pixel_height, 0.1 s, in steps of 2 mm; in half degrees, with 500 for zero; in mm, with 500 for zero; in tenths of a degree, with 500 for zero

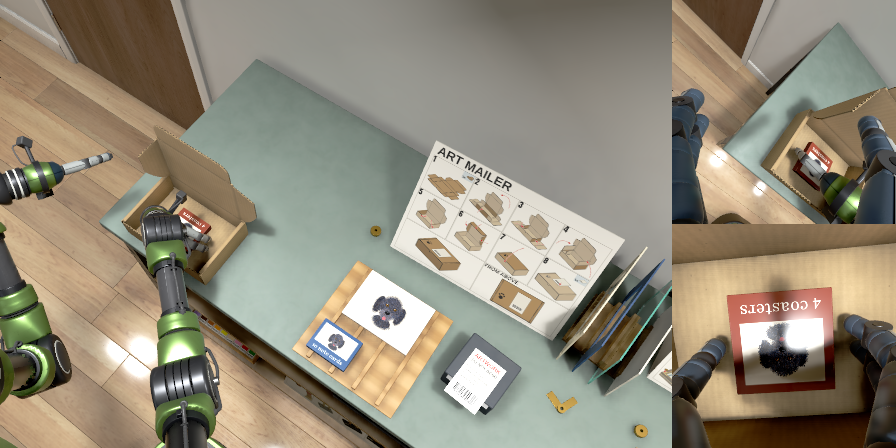R -362 1385 668, 22 93 30, 83 -1 -56, 105, tips 0 -60 145, 12 58 147, -12 65 146. L -557 1187 729, 31 67 67, 92 -40 -2, 126, tips 0 75 145, 12 -74 146, -12 -74 146. Base. Camera 2207, 0 90 44, 100 0 0

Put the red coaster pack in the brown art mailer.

R184228414500500501509t500494500i500507500m500503501 L077163510t500499500i500500500m500501500 B500500500
